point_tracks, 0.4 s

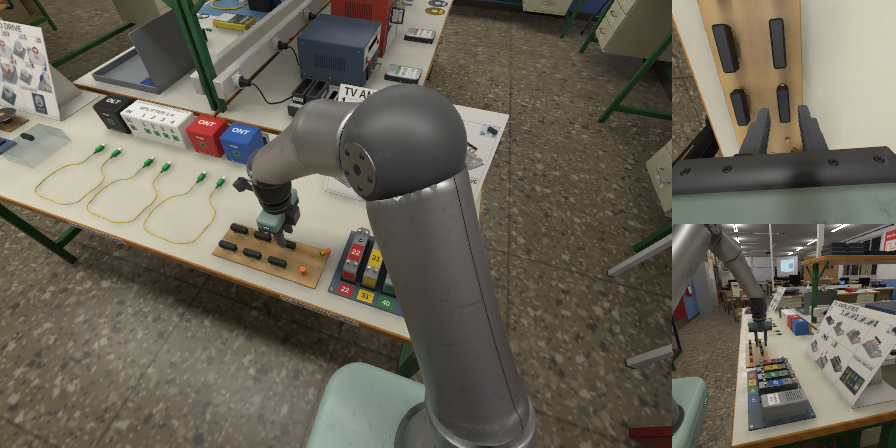R -127 28 736, 0 59 81, 33 -76 56, 30. Camera 676, 0 -59 -81
0: (275.9, 202.9, 0.639)
1: (279.3, 242.4, 0.722)
2: (288.0, 226.4, 0.750)

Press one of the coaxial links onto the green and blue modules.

0: (276.9, 206.6, 0.649)
1: (280.2, 244.8, 0.732)
2: (288.5, 229.4, 0.760)
